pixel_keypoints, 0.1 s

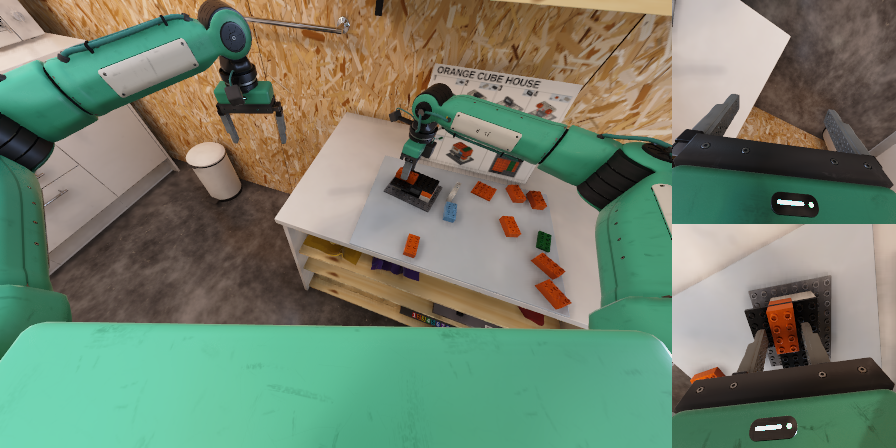R 227 -167 701, 0 56 83, 57 -68 46, 44. L -192 -216 559, 0 57 82, -100 -1 1, 110. Base. Camera 573, 0 -57 -82

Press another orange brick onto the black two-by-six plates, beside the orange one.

R586370455569432460577414462 L406293500 B500500500
